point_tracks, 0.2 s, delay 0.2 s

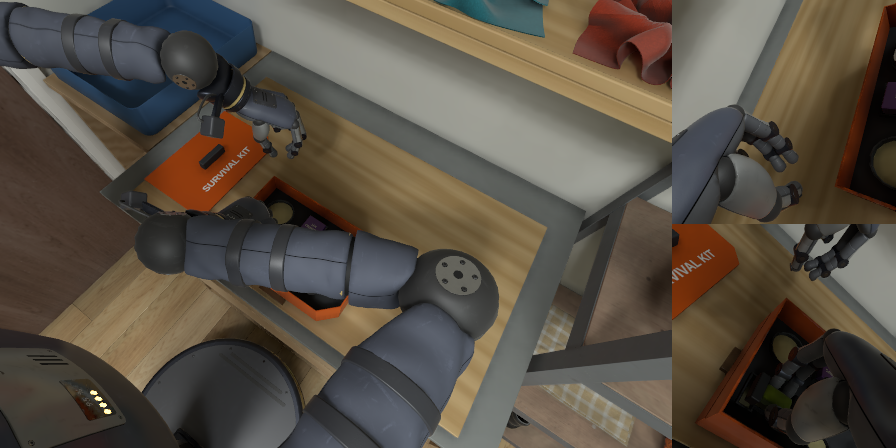R -154 23 604, -3 45 89, 54 -74 39, 13, tips 15 32 124, 24 60 125, 6 60 125, -10 42 57, -21 41 52. L -105 -141 641, -4 45 89, -98 16 -13, 16, tips 14 -31 124, 24 -62 125, 6 -62 126, -10 -40 66, -21 -39 59. Base. Camera 642, 4 -46 -89
0: (234.5, 202.5, 0.497)
1: (244.3, 243.0, 0.597)
2: (256.0, 229.1, 0.610)
3: (0.015, 0.032, 0.124)
4: (0.024, 0.060, 0.125)
5: (0.006, 0.060, 0.125)
6: (-0.010, 0.042, 0.057)
7: (-0.021, 0.041, 0.052)
10: (272.8, 101.1, 0.534)
11: (271.3, 150.9, 0.639)
12: (290.0, 148.4, 0.644)
13: (0.014, -0.031, 0.124)
14: (0.024, -0.062, 0.125)
15: (0.006, -0.062, 0.126)
16: (-0.010, -0.040, 0.066)
17: (-0.021, -0.039, 0.059)
base: (0.000, 0.000, 0.000)

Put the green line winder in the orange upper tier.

0: (235.7, 204.9, 0.504)
1: (247.5, 241.7, 0.607)
2: (254.4, 233.4, 0.615)
3: (0.015, 0.039, 0.122)
4: (0.023, 0.057, 0.124)
5: (0.006, 0.055, 0.123)
10: (272.7, 101.3, 0.535)
11: (271.2, 151.0, 0.639)
12: (290.0, 148.5, 0.644)
17: (-0.021, -0.040, 0.059)
